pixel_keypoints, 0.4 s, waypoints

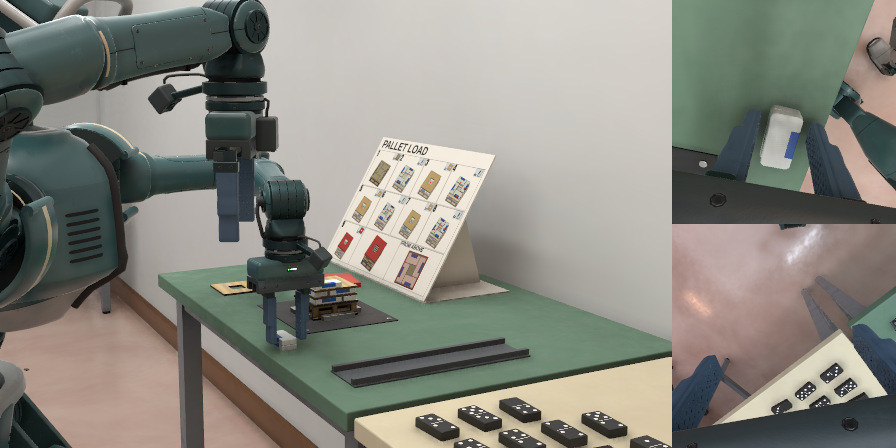R -108 -4 1040, 0 98 18, 5 -18 98, 110. L -77 169 1467, 0 98 17, -88 8 -46, 40. Base. Camera 456, 0 -98 -18

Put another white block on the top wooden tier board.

L449548500439664504460659496 B500500500
